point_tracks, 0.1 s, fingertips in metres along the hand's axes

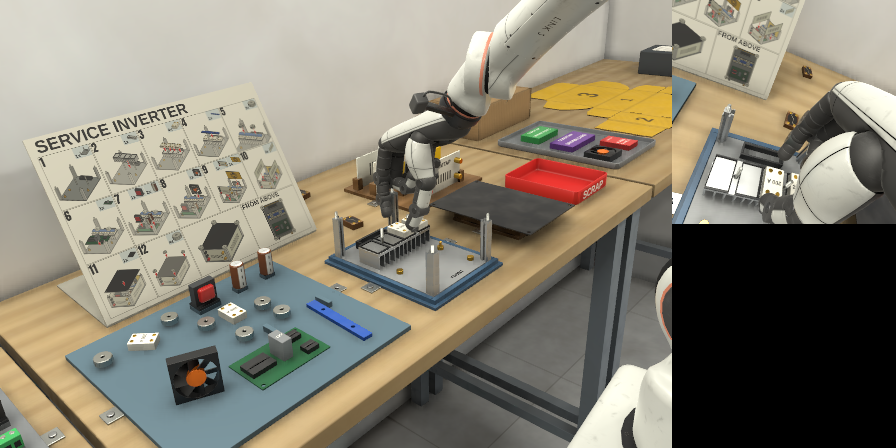R 106 -19 1071, -9 94 33, -53 -33 78, 27, tips 21 33 177, 22 101 179, 9 62 105, -14 57 94, -31 56 84. Base. Camera 512, -7 -90 -42
0: (408.2, 140.4, 1.032)
1: (407.6, 216.2, 1.053)
2: (390.3, 207.2, 1.090)
3 thumb: (0.021, 0.033, 0.177)
4 index: (0.022, 0.101, 0.179)
5 middle: (0.009, 0.062, 0.105)
6 ring: (-0.014, 0.057, 0.094)
7 little: (-0.031, 0.056, 0.084)
base: (0.000, 0.000, 0.000)

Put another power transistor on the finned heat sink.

0: (403.3, 138.2, 1.025)
1: (403.2, 214.5, 1.046)
2: (388.5, 205.5, 1.085)
7 little: (-0.030, 0.055, 0.085)
